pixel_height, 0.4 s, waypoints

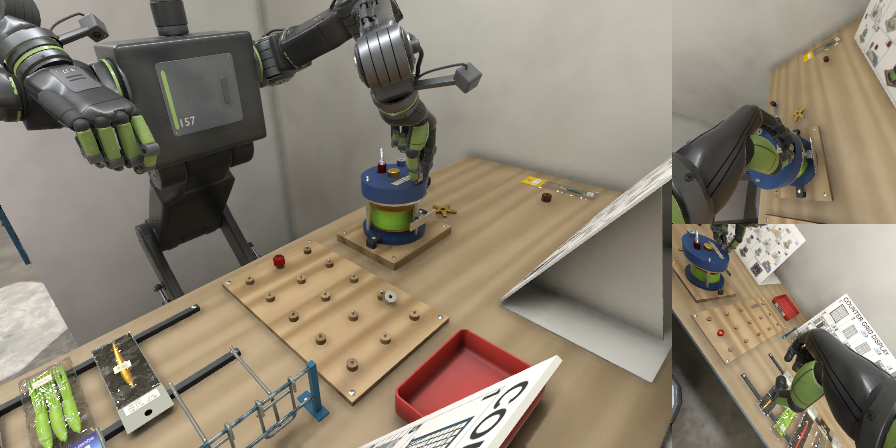R -279 175 468, 1 100 0, 92 0 -40, 13, tips 18 27 106, 18 67 108, 6 43 74, -10 40 66, -22 39 60. L 122 257 616, 1 100 1, -48 1 -88, 7, tips 14 -35 123, 24 -56 125, 6 -58 125, -10 -43 56, -22 -42 51. Base. Camera 408, -3 49 87, 100 7 0

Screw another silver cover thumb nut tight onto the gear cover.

R128174234501499501501t500499500i500501500m500500500r500500500l500500499 L415171151500500500493t502478491i497510496m499512494r500500500l500500500 B500500500
